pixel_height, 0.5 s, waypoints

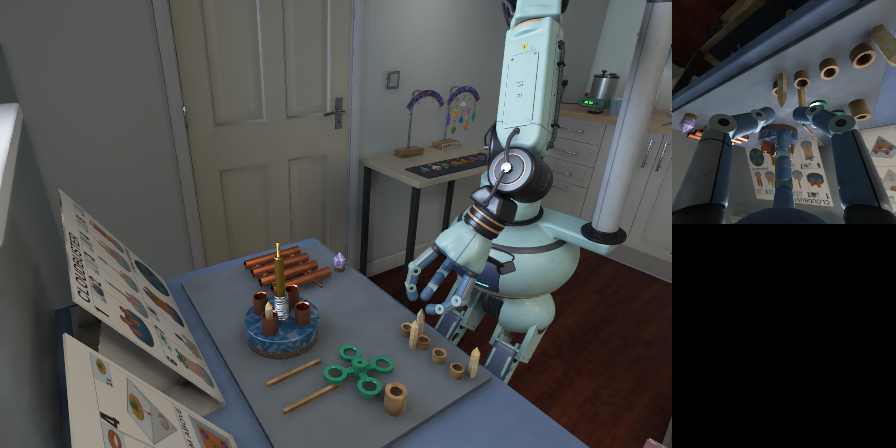R 158 414 583, -49 87 -4, -38 -25 -89, 24, tips 0 -20 146, 18 10 146, -17 10 146. Base. Camera 509, 1 43 90, 100 -1 0

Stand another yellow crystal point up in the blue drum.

R421313058500499500500i500500500m500500500 B500500500
